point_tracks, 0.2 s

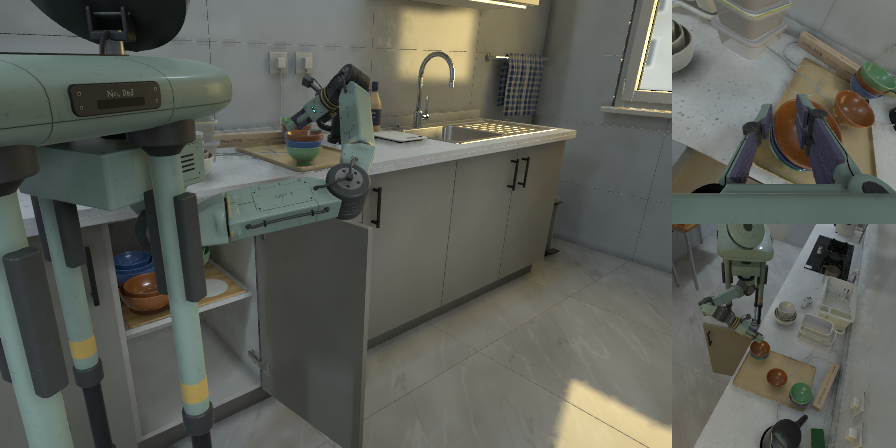R -120 -296 1352, -67 29 69, 48 -53 69, 30. Base. Camera 1150, 2 -94 -34
0: (320.5, 103.6, 1.269)
1: (289.6, 125.9, 1.334)
2: (298.9, 119.5, 1.369)
base: (0.000, 0.000, 0.000)

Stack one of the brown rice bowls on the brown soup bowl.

0: (317.2, 110.0, 1.278)
1: (286.7, 131.8, 1.343)
2: (296.0, 125.3, 1.378)
